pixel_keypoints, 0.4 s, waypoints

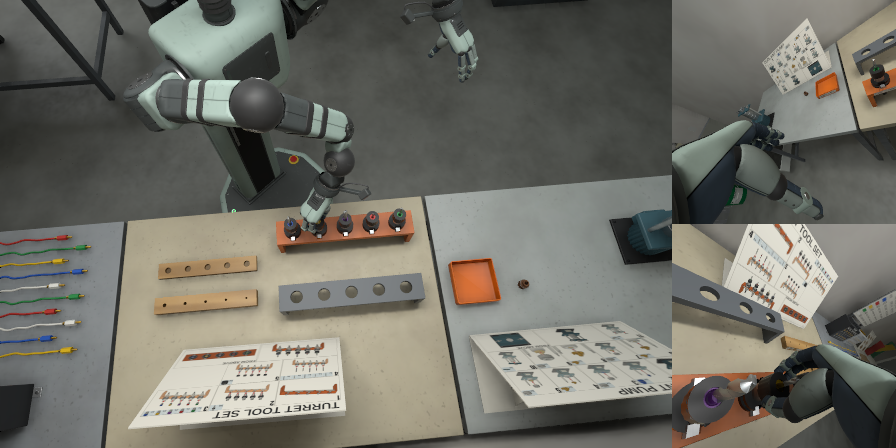R -47 -6 1000, 1 34 94, -67 70 -25, 27, tips 12 20 104, 20 59 105, 5 59 105, -8 36 47. L 266 -378 913, 0 34 94, -71 -66 24, 81, tips 13 10 103, 18 -89 104, 3 -89 105, -11 -90 102. Base. Camera 1087, 0 -34 -94

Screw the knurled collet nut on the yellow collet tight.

R480469501487495496475495507t502516496i499492498m500492498r500500500 L625201500 B500500500
